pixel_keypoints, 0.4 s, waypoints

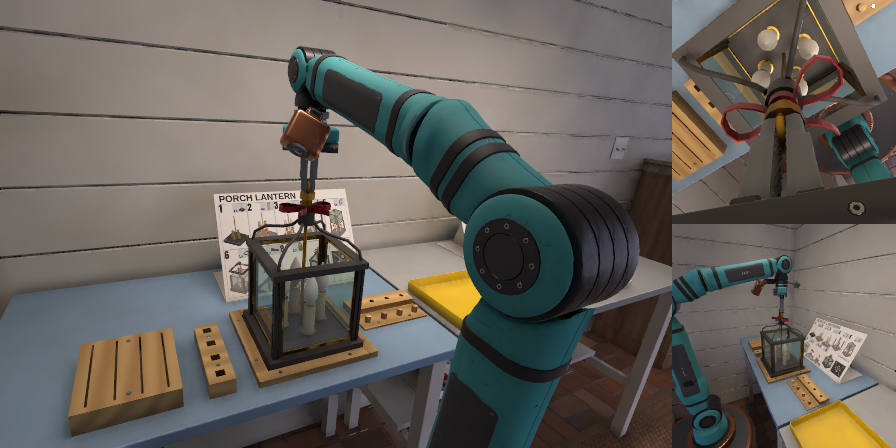R -59 -82 820, -7 95 31, 99 3 13, 6. Base. Camera 555, 7 -95 -31

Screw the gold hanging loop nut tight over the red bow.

R474354500468439509474442491 B500500500
